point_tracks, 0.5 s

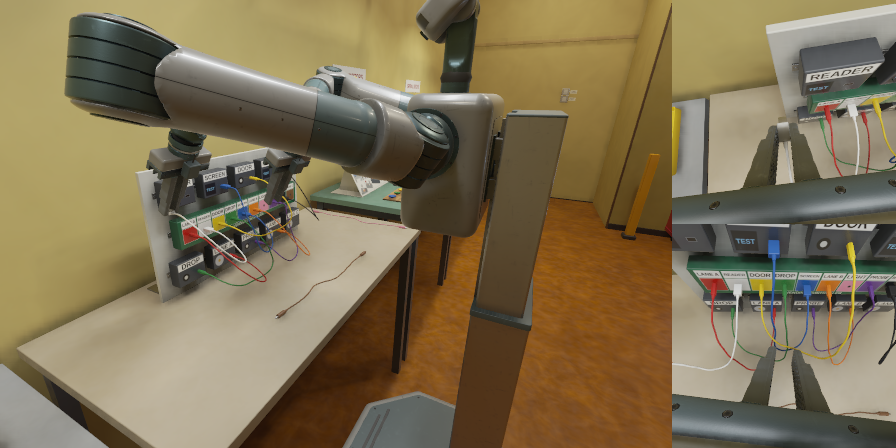R -181 -75 996, -40 70 59, 61 -27 74, 24. L -408 -39 844, -44 73 53, 48 -30 82, 17. Base. Camera 564, 1 -94 -35
0: (285.3, 163.5, 0.926)
1: (266.3, 198.7, 0.980)
2: (277.7, 195.5, 1.012)
10: (178.0, 167.0, 0.781)
11: (174.4, 205.0, 0.859)
12: (161.2, 208.9, 0.829)
base: (0.000, 0.000, 0.000)

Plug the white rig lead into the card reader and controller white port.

0: (315.8, 188.9, 1.014)
1: (304.4, 216.6, 1.097)
2: (317.6, 215.2, 1.110)
10: (197.1, 157.2, 0.829)
11: (189.6, 194.6, 0.900)
12: (183.0, 196.5, 0.884)
